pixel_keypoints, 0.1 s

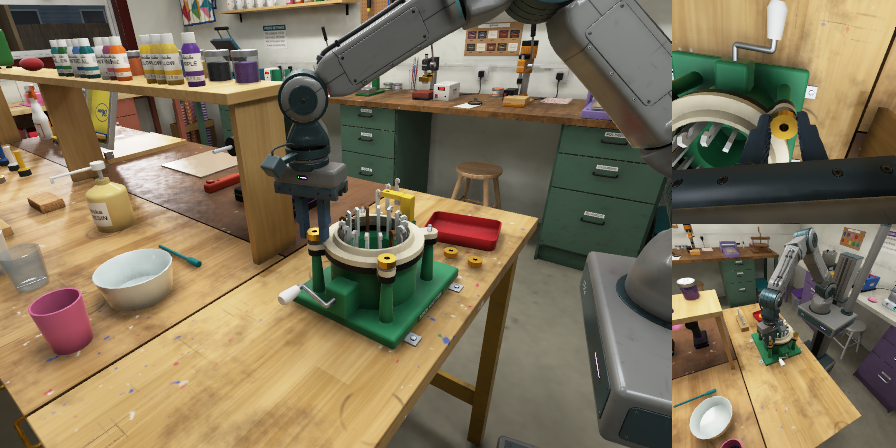R -37 13 674, 5 89 45, -91 -15 40, 26. Camera 1312, -4 -89 -44

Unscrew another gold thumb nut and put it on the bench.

R472409500484508515472510486
